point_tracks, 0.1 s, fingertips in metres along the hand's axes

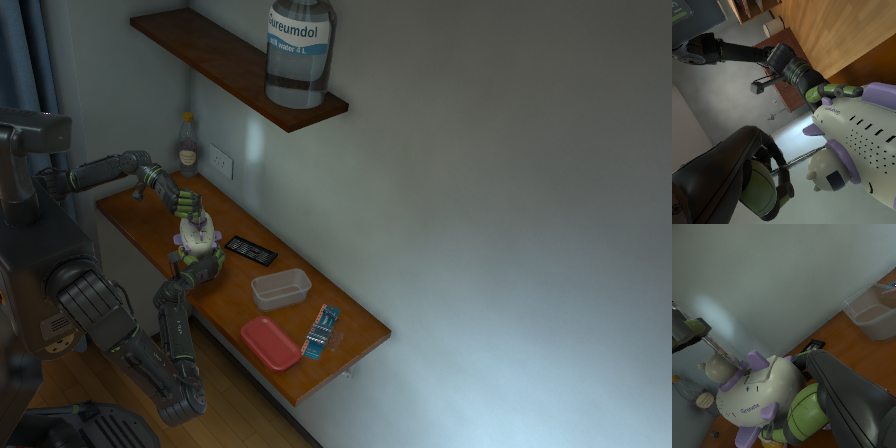R -384 71 1734, -33 -47 82, 94 -8 33, 73, tips 16 3 125, 21 92 126, 4 90 125, -12 85 121, -28 104 102. L -356 -44 1655, 92 20 33, -10 -70 71, 0, tips 18 -39 105, 19 -55 107, 6 -46 62, -10 -44 55, -22 -42 50. Base. Camera 1271, 14 -77 -62
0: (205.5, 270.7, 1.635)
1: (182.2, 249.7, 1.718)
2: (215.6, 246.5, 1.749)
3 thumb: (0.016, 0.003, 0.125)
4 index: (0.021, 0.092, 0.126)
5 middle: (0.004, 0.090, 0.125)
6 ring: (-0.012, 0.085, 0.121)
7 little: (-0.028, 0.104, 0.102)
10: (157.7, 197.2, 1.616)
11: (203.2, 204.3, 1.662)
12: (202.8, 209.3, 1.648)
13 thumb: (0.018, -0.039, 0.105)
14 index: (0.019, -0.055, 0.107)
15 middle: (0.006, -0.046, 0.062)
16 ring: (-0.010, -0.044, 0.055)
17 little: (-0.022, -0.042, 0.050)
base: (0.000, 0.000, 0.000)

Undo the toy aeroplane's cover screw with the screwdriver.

0: (205.5, 270.7, 1.635)
1: (184.8, 249.4, 1.720)
2: (213.0, 246.7, 1.746)
3 thumb: (0.020, 0.057, 0.112)
4 index: (0.020, 0.055, 0.122)
5 middle: (0.006, 0.070, 0.122)
7 little: (-0.028, 0.105, 0.101)
10: (159.0, 192.0, 1.636)
11: (203.2, 205.4, 1.659)
12: (200.9, 210.3, 1.644)
13 thumb: (0.022, -0.061, 0.092)
14 index: (0.025, -0.030, 0.083)
16 ring: (-0.011, -0.044, 0.055)
17 little: (-0.021, -0.042, 0.051)
